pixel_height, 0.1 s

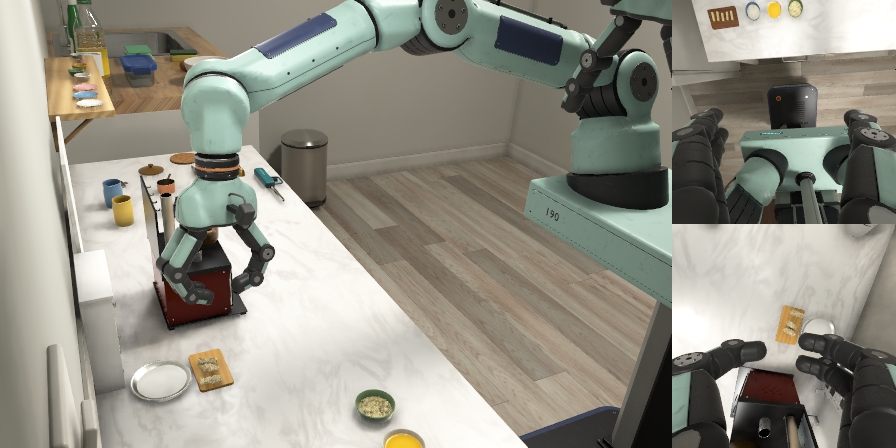R -153 492 727, -1 99 -16, -82 -10 -57, 36, tips 0 -32 159, 15 26 160, -15 26 160. L 355 198 687, 0 100 0, -41 0 91, 152, tips 0 92 177, 15 -91 178, -15 -91 178. Camera 613, 2 45 89, 100 -4 0

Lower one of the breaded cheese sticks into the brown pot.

R207318089498511501499t500502499i500500500m500500500 L629117416500500500500
